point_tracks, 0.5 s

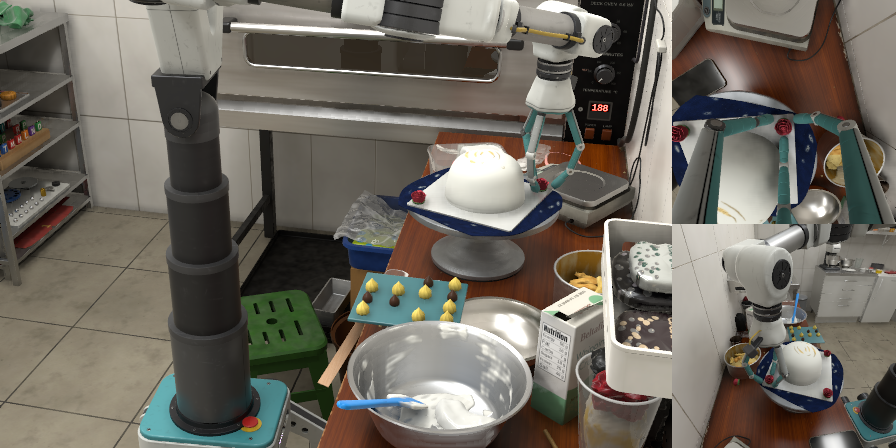R 381 -78 1630, 1 89 46, 39 42 -82, 35, tips 0 -24 200, 20 11 200, -20 12 200. Base. Camera 1628, -1 -89 -46
0: (547.4, 119.6, 1.575)
1: (532.4, 175.2, 1.653)
2: (549.7, 186.4, 1.608)
3: (0.000, -0.024, 0.200)
4: (0.020, 0.011, 0.200)
5: (-0.020, 0.012, 0.200)
base: (0.000, 0.000, 0.000)

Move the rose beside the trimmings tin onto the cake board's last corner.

0: (549.6, 102.8, 1.560)
1: (534.5, 159.7, 1.638)
2: (552.4, 170.8, 1.592)
3: (0.000, -0.025, 0.200)
4: (0.021, 0.012, 0.200)
5: (-0.021, 0.012, 0.200)
